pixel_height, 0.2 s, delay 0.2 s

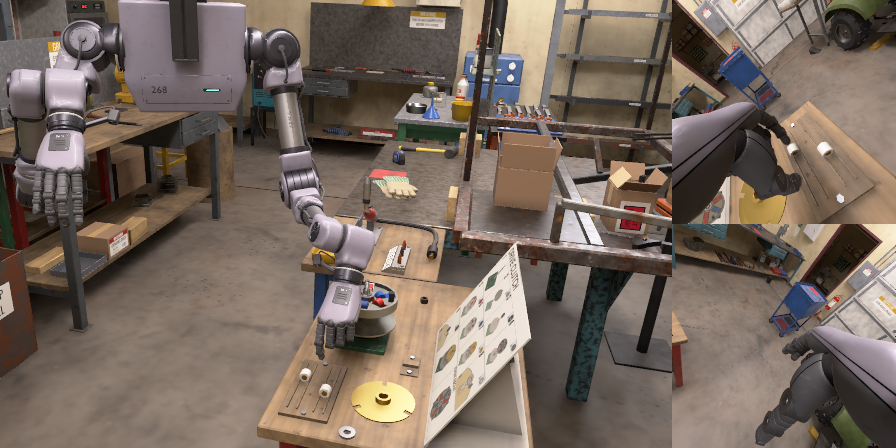R -454 379 1013, 0 100 0, 22 0 -98, 96, tips 15 -12 123, 26 105 124, 5 106 125, -16 106 122, -40 102 103. L 15 685 1061, 0 100 0, 30 0 95, 27, tips 15 -17 124, 23 -75 125, 5 -43 74, -11 -40 66, -27 -38 59. Base. Camera 778, 1 36 93, 100 -4 0

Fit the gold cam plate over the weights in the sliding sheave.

R077207399500500500500 L329346093500500500501t500500500i500501500m500500500r500500500l500500500 B592447594
